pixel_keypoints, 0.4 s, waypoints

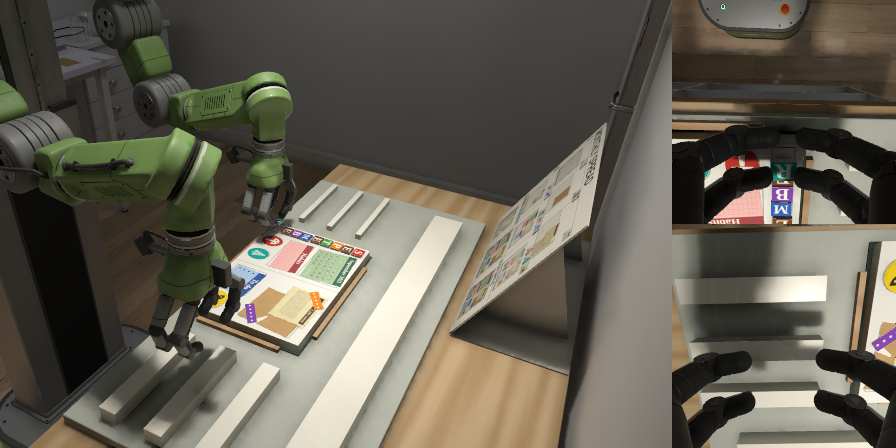R -185 151 785, -5 84 53, 42 -47 78, 47, tips 18 -31 131, 18 32 131, -18 32 130, -18 -31 131. L -131 -8 1142, -4 84 54, 43 -47 77, 10, tips 18 16 129, 18 -11 129, -18 -16 130, -18 16 131. Base. Camera 657, 5 -85 -53

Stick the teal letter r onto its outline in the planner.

R358557500349687497380639502t500500499i500500500m500500500r500500500 L433425511437500508430509512t500500500i500500500m500505498r500495498 B500500500
